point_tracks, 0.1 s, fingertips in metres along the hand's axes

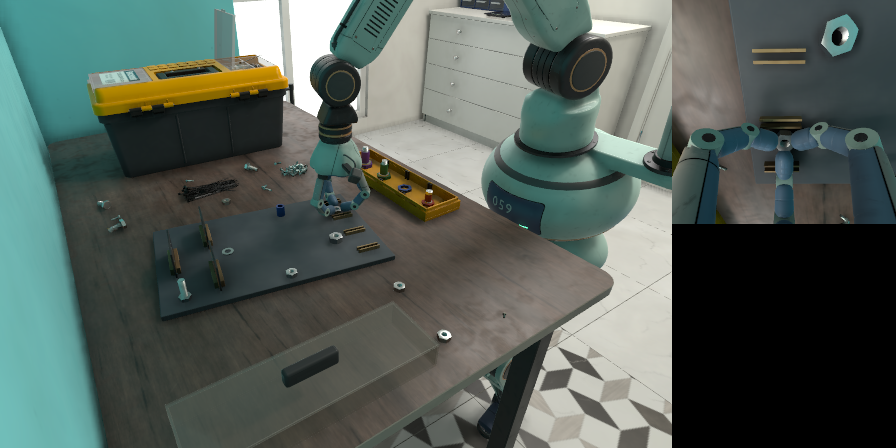R 1 -28 869, 1 84 54, -99 -7 13, 14, tips 0 -15 132, 14 8 132, -11 7 132. Base. Camera 453, -1 -85 -53
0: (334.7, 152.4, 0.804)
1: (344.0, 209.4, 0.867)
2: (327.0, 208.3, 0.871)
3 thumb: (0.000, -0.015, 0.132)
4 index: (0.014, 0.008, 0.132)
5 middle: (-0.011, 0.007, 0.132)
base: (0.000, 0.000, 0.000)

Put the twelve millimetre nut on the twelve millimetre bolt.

0: (334.7, 152.6, 0.805)
1: (340.5, 209.4, 0.868)
2: (330.4, 208.7, 0.870)
3 thumb: (0.000, -0.013, 0.131)
4 index: (0.010, 0.006, 0.130)
5 middle: (-0.009, 0.005, 0.131)
